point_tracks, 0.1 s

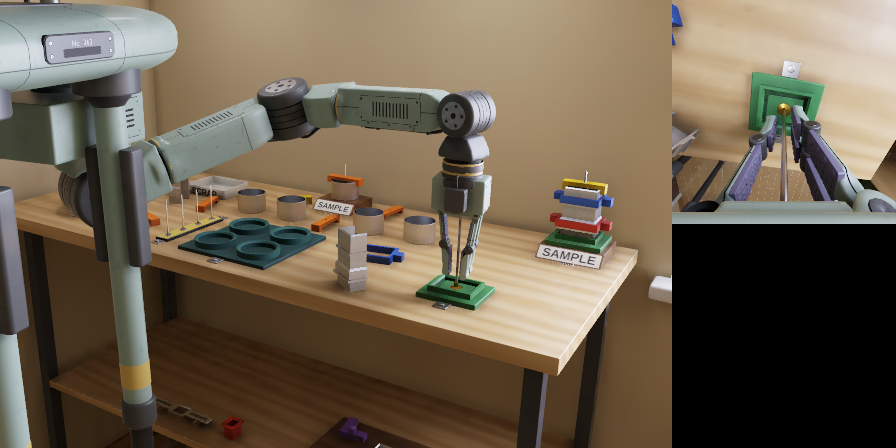R 196 65 1210, -1 95 30, 92 12 -36, 18. Base. Camera 483, 1 -95 -30
0: (460.2, 191.7, 1.174)
1: (444.2, 261.4, 1.217)
2: (467.2, 264.7, 1.203)
base: (0.000, 0.000, 0.000)

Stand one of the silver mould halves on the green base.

0: (461.1, 175.9, 1.166)
1: (445.1, 246.6, 1.209)
2: (468.3, 249.8, 1.195)
